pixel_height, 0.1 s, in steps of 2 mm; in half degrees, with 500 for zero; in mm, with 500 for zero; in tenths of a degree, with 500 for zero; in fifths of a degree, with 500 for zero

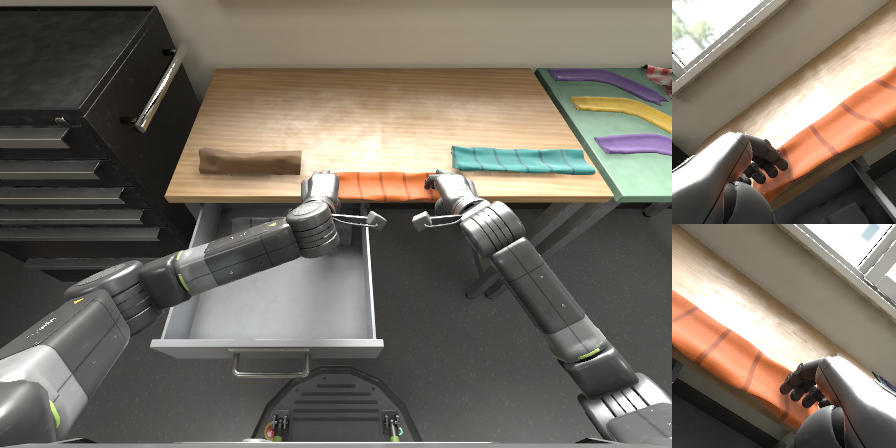R 219 542 414, -5 94 34, 0 -34 94, 70, tips 15 4 124, 21 89 125, 4 90 125, -13 89 122, -28 91 108. L -10 541 414, 5 94 34, 0 34 -94, 70, tips 15 -4 124, 21 -89 125, 4 -89 125, -13 -90 122, -26 -88 109. Base. Head 0 52. Camera 1323, 0 84 55, 100 0 0

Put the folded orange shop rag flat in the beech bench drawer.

R430203389506500500495t500504500i500498500m500499500r500495500l500495501 L331202390506500500496t500497500i500501500m500501500r500506500l499502500 B500500500 E499500
